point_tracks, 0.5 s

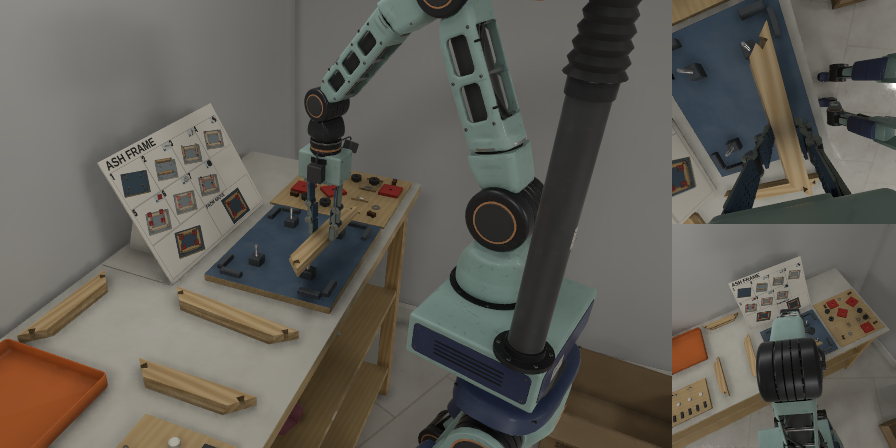R -27 8 1281, -4 87 50, 90 24 -36, 35. Base. Camera 772, 4 -86 -50
0: (323.9, 176.5, 1.221)
1: (311.1, 223.6, 1.291)
2: (333.9, 229.8, 1.271)
base: (0.000, 0.000, 0.000)

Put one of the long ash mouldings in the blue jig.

0: (342.5, 181.5, 1.279)
1: (330.7, 226.9, 1.346)
2: (350.2, 231.3, 1.332)
